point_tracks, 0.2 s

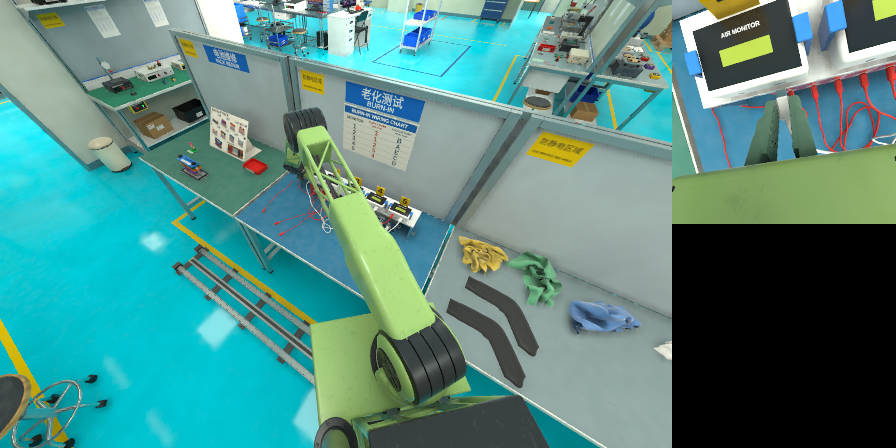R -160 -276 1408, 28 21 94, 83 44 -34, 15. Base. Head -10 52. Camera 1088, 0 -62 -79
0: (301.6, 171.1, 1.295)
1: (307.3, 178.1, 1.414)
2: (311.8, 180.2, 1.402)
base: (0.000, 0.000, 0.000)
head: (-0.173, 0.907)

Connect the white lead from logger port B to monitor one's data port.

0: (302.3, 170.7, 1.298)
1: (308.9, 178.2, 1.414)
2: (311.4, 179.4, 1.407)
